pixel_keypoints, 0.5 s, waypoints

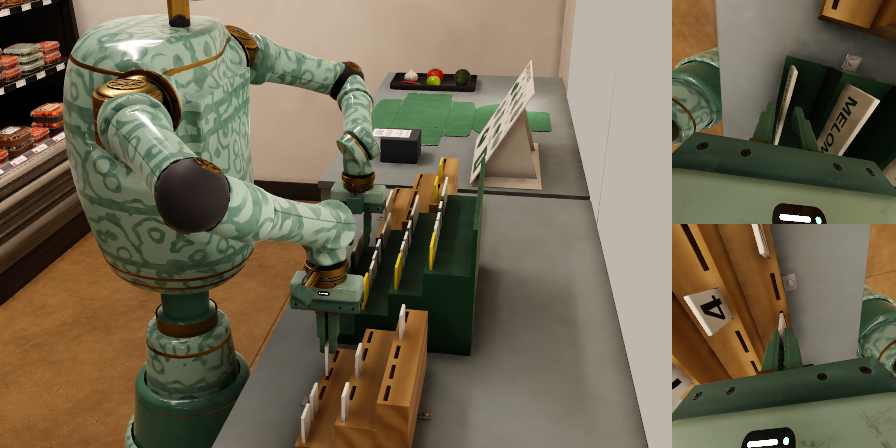R -12 197 1317, 2 92 39, -98 -6 19, 4. L 49 33 1727, 1 92 40, 98 7 -20, 24. Base. Camera 778, -1 -92 -39

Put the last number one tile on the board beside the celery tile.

R499491566506586564496585563 L537381493547462493527459493
